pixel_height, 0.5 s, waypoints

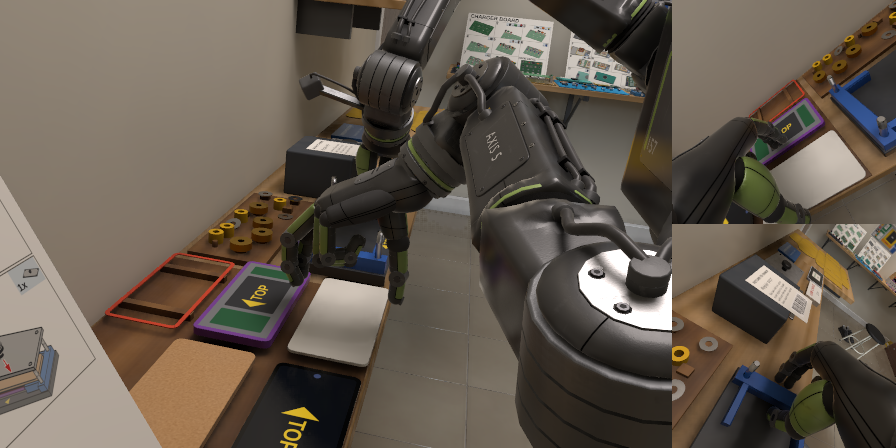R 74 294 865, -6 100 3, 25 -1 97, 30, tips 15 24 125, 24 69 126, 6 70 126, -10 40 65, -21 39 59. L 38 273 563, -3 100 1, 98 3 -21, 84, tips 15 3 125, 23 -96 126, 7 -96 125, -10 -40 66, -21 -39 60. Base. Camera 327, 3 35 93, 100 -10 0

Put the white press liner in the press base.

R366204032500500500499t500500500i500500500m500500500r500500501l500499503 L348297036500500500499t500500500i500500500m500500500r500500500l500500500 B500500500
